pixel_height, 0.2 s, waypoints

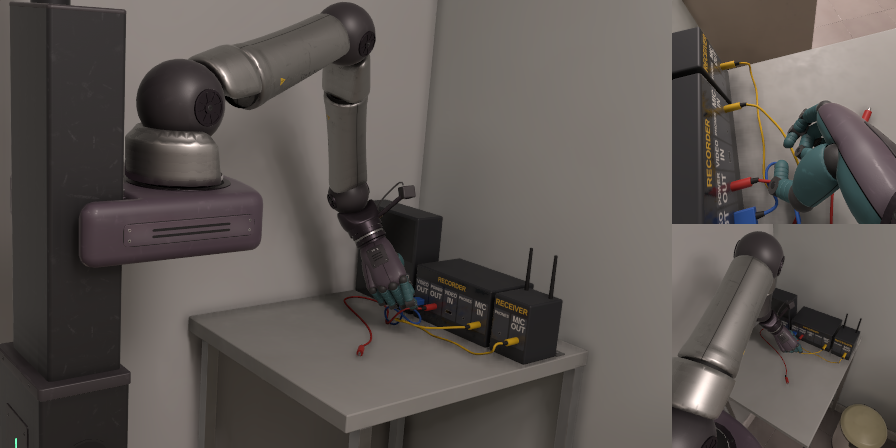R 180 492 1566, 54 78 32, 11 31 -94, 7, tips 17 31 107, 18 63 108, 6 44 74, -10 40 66, -21 39 60. Base. Camera 556, 2 22 98, 100 -7 0

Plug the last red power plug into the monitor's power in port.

R407302064496524494501t500499500i499500500m500500501r500500501l500500500 B500500500
